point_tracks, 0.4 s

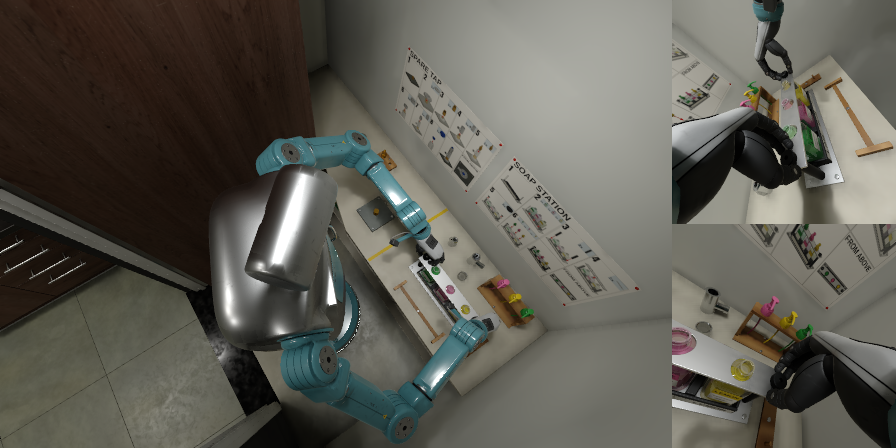R 452 319 1134, 5 34 94, 96 -27 5, 26, tips 15 26 125, 24 67 125, 6 67 125. L 308 112 1212, 4 36 93, -81 -53 24, 26, tips 16 -27 124, 24 -67 125, 7 -67 125. Base. Camera 2169, -2 -34 -94
0: (490.0, 319.5, 1.021)
1: (469.6, 324.7, 1.133)
2: (483.2, 320.6, 1.135)
3: (0.015, 0.026, 0.125)
4: (0.024, 0.067, 0.125)
5: (0.006, 0.067, 0.125)
10: (433.0, 245.2, 1.100)
11: (419.4, 252.1, 1.217)
12: (431.1, 259.4, 1.207)
13: (0.016, -0.027, 0.124)
14: (0.024, -0.067, 0.125)
15: (0.007, -0.067, 0.125)
base: (0.000, 0.000, 0.000)

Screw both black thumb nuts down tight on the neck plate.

0: (491.2, 320.7, 1.020)
1: (473.3, 329.1, 1.128)
2: (480.1, 316.7, 1.139)
3: (0.016, 0.026, 0.125)
10: (433.2, 245.9, 1.099)
11: (419.3, 256.3, 1.212)
12: (432.7, 255.0, 1.211)
13: (0.015, -0.027, 0.124)
15: (0.007, -0.068, 0.125)
